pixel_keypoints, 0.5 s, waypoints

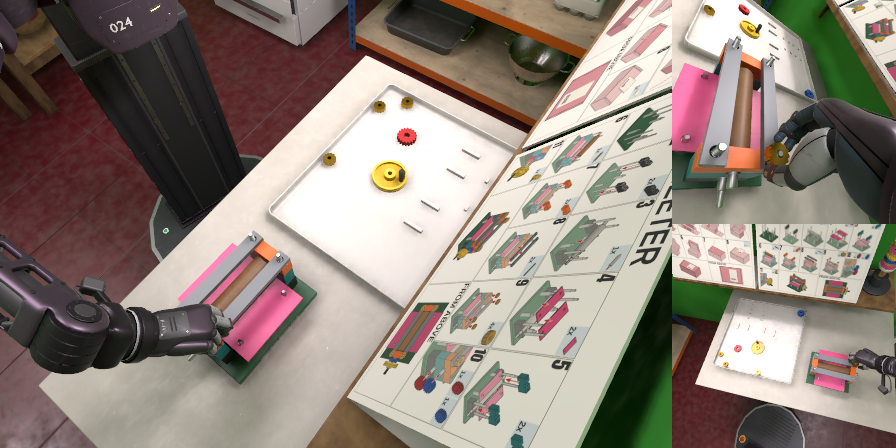R -190 161 676, 5 48 88, 93 -34 13, 25, tips 13 20 104, 20 59 105, 5 56 104, -8 33 55, -18 33 50. Base. Camera 802, -4 -48 -88

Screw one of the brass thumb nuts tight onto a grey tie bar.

R340624500360668502376659498t502524492i498486497m500491497r500500497l500500499 B500500500
